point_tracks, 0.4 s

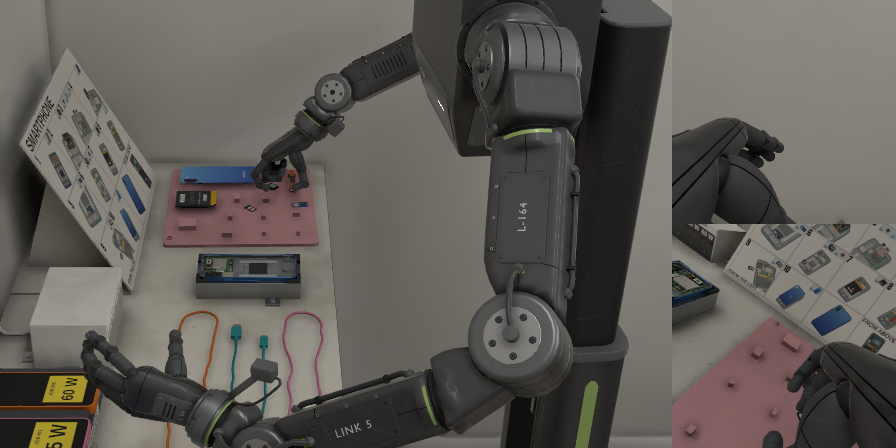R -99 -56 1993, -2 96 29, -99 1 -12, 24, tips 13 14 91, 13 65 91, 5 37 62, -8 34 55, -18 33 50. L -226 129 1255, -42 -59 69, 85 0 52, 81, tips 13 10 103, 18 -89 104, 3 -89 105, -11 -90 102, -24 -88 86. Base. Camera 971, 3 -88 -48
0: (280.3, 125.1, 1.959)
1: (292.0, 191.3, 1.996)
2: (267.2, 191.5, 1.990)
3: (0.013, 0.014, 0.091)
4: (0.013, 0.065, 0.091)
5: (0.005, 0.037, 0.062)
6: (-0.008, 0.034, 0.055)
7: (-0.018, 0.033, 0.050)
10: (167.8, 414.1, 1.173)
11: (175.2, 336.2, 1.282)
12: (90.2, 340.8, 1.229)
13: (0.013, 0.010, 0.103)
14: (0.018, -0.089, 0.104)
15: (0.003, -0.089, 0.105)
16: (-0.011, -0.090, 0.102)
17: (-0.024, -0.088, 0.086)
base: (0.000, 0.000, 0.000)

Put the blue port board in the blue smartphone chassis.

0: (297.7, 116.9, 2.036)
1: (308.5, 181.3, 2.069)
2: (284.6, 181.5, 2.063)
3: (0.013, 0.014, 0.090)
4: (0.013, 0.064, 0.091)
5: (0.006, 0.037, 0.063)
6: (-0.008, 0.034, 0.056)
7: (-0.018, 0.033, 0.051)
10: (167.9, 414.1, 1.173)
11: (175.2, 336.3, 1.282)
12: (90.2, 341.0, 1.229)
